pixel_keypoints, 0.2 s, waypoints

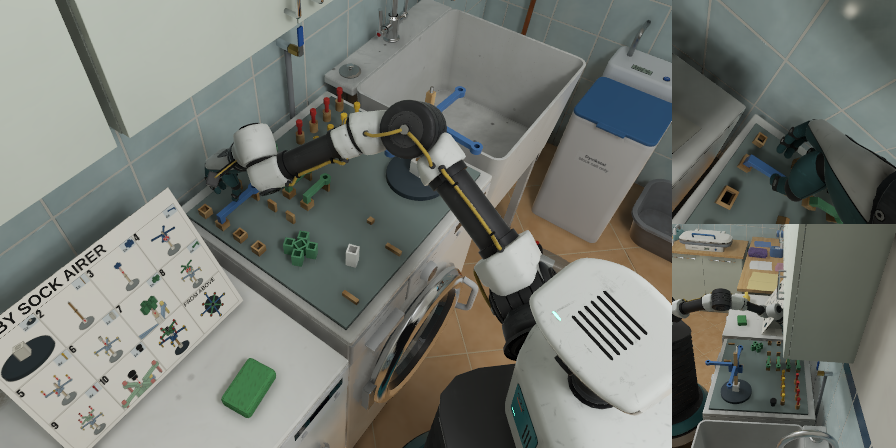R -246 -73 1259, 1 62 78, -79 -48 39, 30, tips 15 24 125, 24 69 125, 6 70 125, -10 40 66, -21 39 59. Base. Camera 1901, 0 -62 -79

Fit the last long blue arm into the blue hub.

R384408517400469518386456515t500500499i500499500m500501500r500500500l501500499 B500500500
